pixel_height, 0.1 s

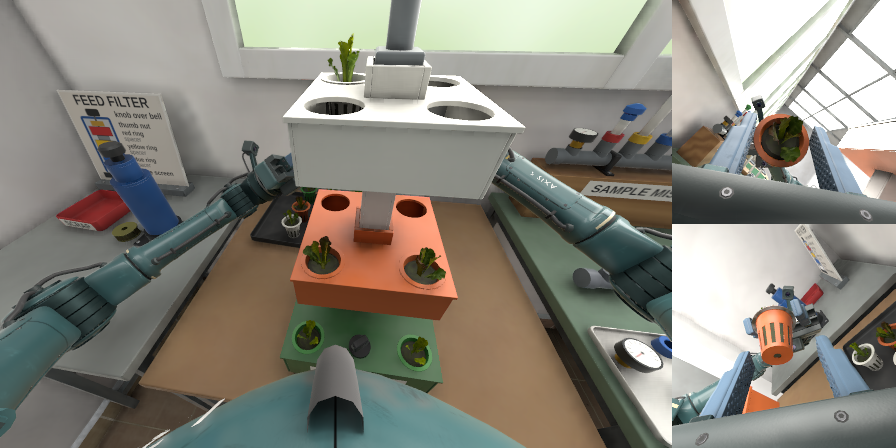R 46 202 421, -99 8 9, 13 63 77, 61. L -29 190 432, 84 -53 15, -16 -50 -85, 52. Base. Head 0 42. Camera 465, 0 67 74, 100 0 0

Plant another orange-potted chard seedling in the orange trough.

R367158244508501488500 L317144279507502514498 B500500500 E500499
